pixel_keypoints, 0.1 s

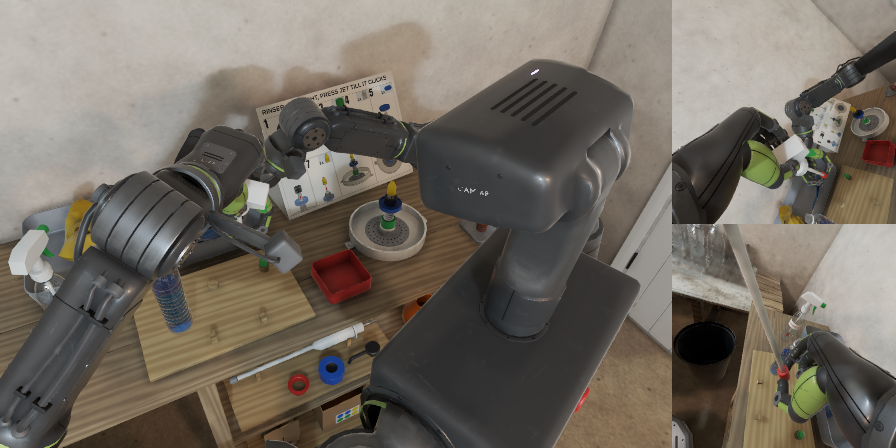R -160 23 826, -5 86 52, -99 1 -11, 4, tips 17 33 107, 18 58 109, 7 46 63, -10 43 56, -22 42 50. L -111 -41 587, -8 25 97, -31 91 -26, 22, tips 19 -27 124, 22 -65 126, 4 -63 125, -12 -61 121, -27 -60 109. Base. Camera 1694, 1 -73 -68

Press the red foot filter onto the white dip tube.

R402420489411517489399517490t502512493i503485490m500500500r500500501l501499501 L396393512404466513411436507t500469488i499520493m500508497r500503499l500501500 B500500500
